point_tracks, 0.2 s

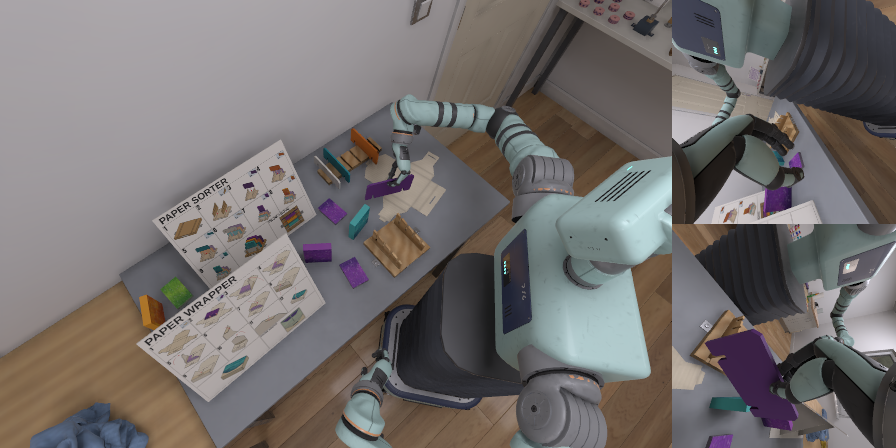R 165 -130 1080, -40 59 71, 30 81 -51, 0, tips 13 33 104, 21 45 106, 4 46 105. L 84 333 857, -22 9 97, -72 66 -22, 26, tips 13 -20 104, 20 -58 106, 6 -59 105. Base. Camera 1107, 1 -45 -89
0: (412.0, 150.6, 0.995)
1: (388.9, 177.1, 1.085)
2: (391.4, 182.3, 1.075)
3: (0.013, 0.033, 0.104)
4: (0.021, 0.045, 0.106)
5: (0.004, 0.046, 0.105)
10: (388.4, 379.9, 0.741)
11: (363.4, 370.3, 0.852)
12: (376.8, 355.8, 0.862)
13: (0.013, -0.020, 0.104)
14: (0.020, -0.058, 0.106)
15: (0.006, -0.059, 0.105)
base: (0.000, 0.000, 0.000)

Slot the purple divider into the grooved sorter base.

0: (412.9, 158.8, 0.978)
1: (390.4, 187.6, 1.064)
2: (393.9, 192.4, 1.054)
3: (0.017, 0.054, 0.094)
4: (0.018, 0.035, 0.102)
5: (0.004, 0.037, 0.100)
10: (388.4, 379.9, 0.741)
11: (363.3, 370.4, 0.852)
12: (376.8, 355.8, 0.862)
13: (0.013, -0.019, 0.104)
